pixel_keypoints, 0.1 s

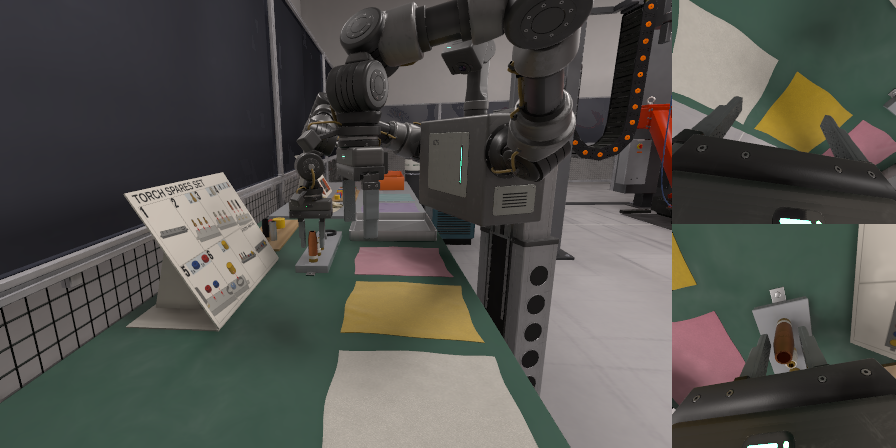R -64 52 994, 3 97 22, -99 1 11, 40. L 38 -4 598, 3 97 23, -22 -22 95, 110. Base. Camera 349, -3 -97 -23

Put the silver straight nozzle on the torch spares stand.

R474452496487518496465518496 L521384500 B500500500
